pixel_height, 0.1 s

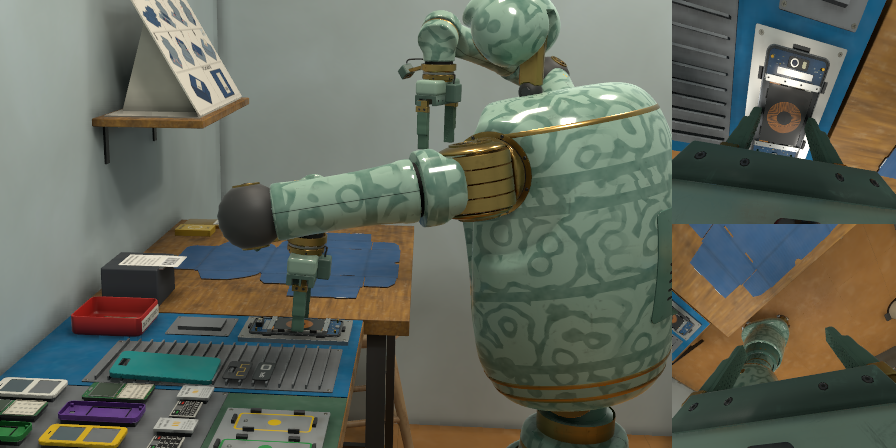R 204 255 1849, 0 100 0, 52 0 85, 110. L -58 521 1522, -8 100 2, 9 -1 100, 61. Base. Camera 548, 0 23 97, 100 -1 0

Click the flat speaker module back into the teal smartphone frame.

R436139293 L299313035 B500500500
